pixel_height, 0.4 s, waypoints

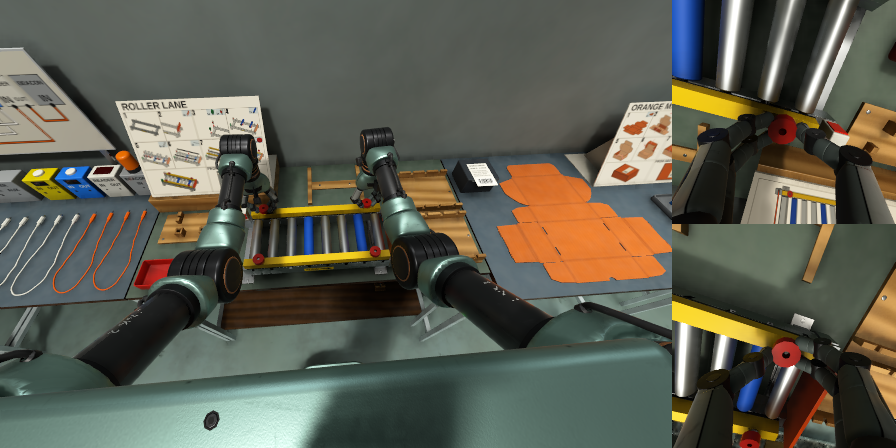R 100 630 506, 0 100 0, 90 0 44, 20, tips 0 -18 145, 12 20 146, -12 18 146. L -235 631 483, 0 100 0, -95 0 -30, 20, tips 0 19 145, 12 -19 146, -12 -18 146. Base. Camera 731, 0 83 56, 100 0 0

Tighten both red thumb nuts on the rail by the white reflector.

R365201101500603500485t500533481i500472488m500476489 L262207101500603501485t500475489i500520492m500520491 B500500500
